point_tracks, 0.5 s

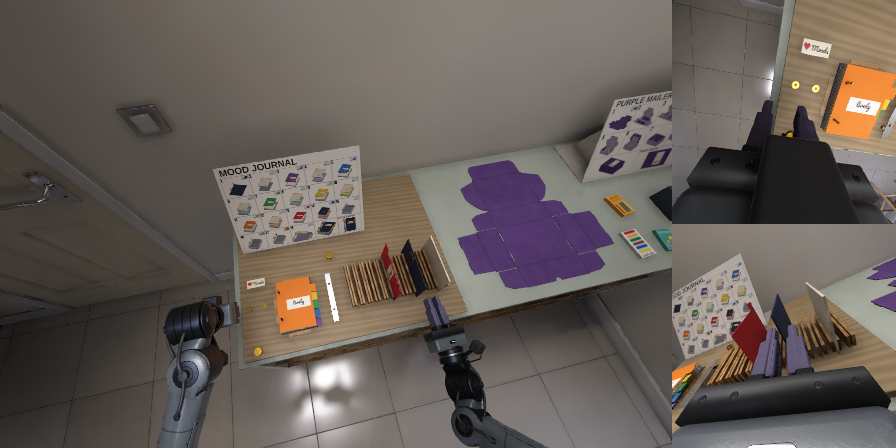R 268 219 775, -22 -86 46, 95 -8 31, 13. L -279 233 717, -5 23 97, 98 -19 10, 30. Base. Head 0 62. Camera 1689, 0 -47 -88
0: (448.3, 347.3, 0.720)
1: (425.9, 302.4, 0.770)
2: (436.0, 300.5, 0.780)
10: (209.0, 317.6, 0.600)
11: (237.0, 310.9, 0.719)
12: (217.3, 315.1, 0.715)
base: (0.000, 0.000, 0.000)
head: (-0.002, 1.084)

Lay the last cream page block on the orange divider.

0: (467.8, 332.8, 0.731)
1: (444.0, 289.9, 0.785)
2: (455.0, 287.4, 0.788)
10: (209.0, 317.6, 0.600)
11: (236.9, 310.8, 0.719)
12: (217.3, 315.1, 0.715)
